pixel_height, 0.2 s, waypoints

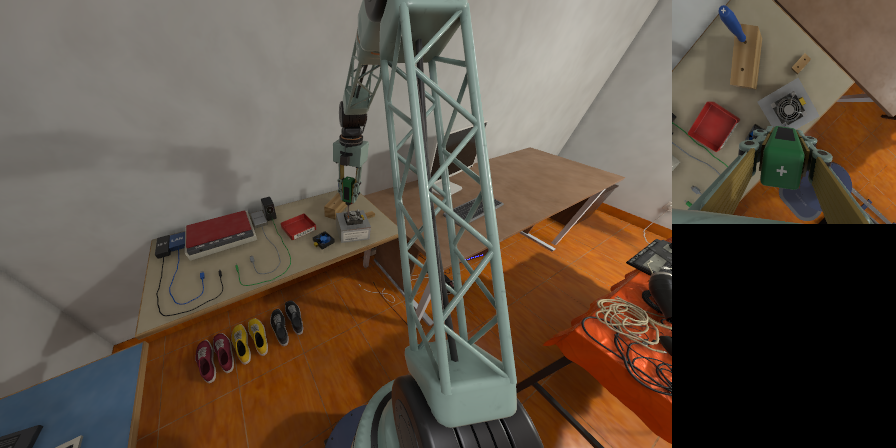R 57 542 855, 0 100 1, 88 0 -47, 41. Camera 796, 0 64 77, 100 0 0

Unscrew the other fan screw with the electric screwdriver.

R348196246500499500491
